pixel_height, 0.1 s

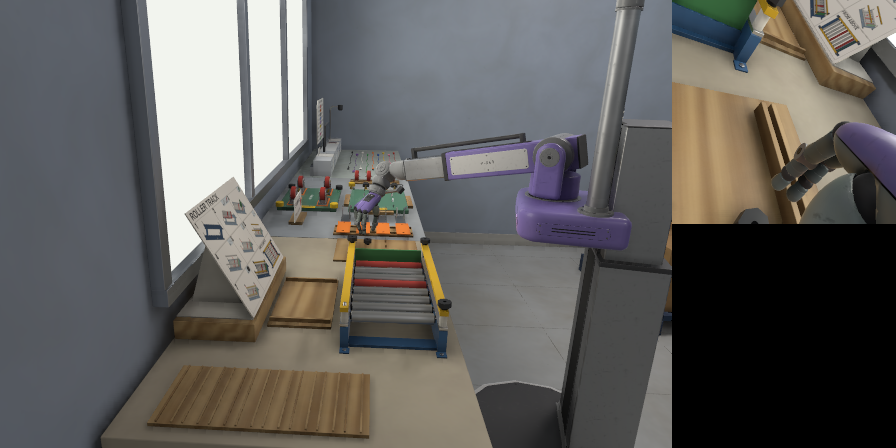R 125 568 1787, 1 100 0, -73 0 -69, 43, tips 15 19 122, 24 76 123, 6 77 123, -8 32 78, -18 32 70. Base. Camera 633, 0 29 96, 100 -1 0

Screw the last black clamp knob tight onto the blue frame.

R367230060500500500501t500500500i500501500m501501500r500500499l500500500 B500500500
